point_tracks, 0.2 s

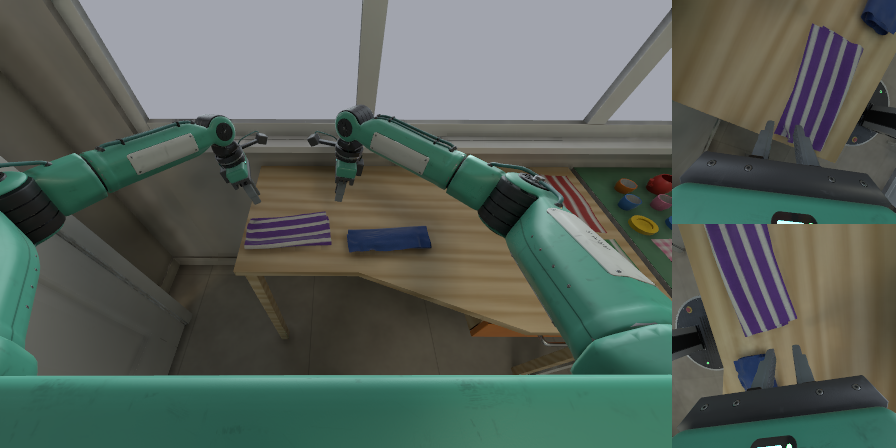R 9 -87 764, -17 70 70, 2 -71 71, 25. L -233 -81 779, 26 67 70, 28 64 -71, 29. Base. Head 0 52. Camera 1396, 0 -61 -79
0: (346.3, 155.8, 0.680)
1: (337.9, 197.5, 0.748)
2: (338.1, 187.6, 0.780)
10: (233.2, 160.6, 0.695)
11: (255.3, 199.8, 0.762)
12: (254.2, 190.3, 0.796)
base: (0.000, 0.000, 0.000)
head: (-0.002, 0.907)

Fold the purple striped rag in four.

0: (345.3, 159.7, 0.671)
1: (335.7, 200.7, 0.742)
2: (337.3, 190.5, 0.773)
10: (234.3, 159.6, 0.697)
11: (255.2, 199.4, 0.762)
12: (255.9, 189.4, 0.797)
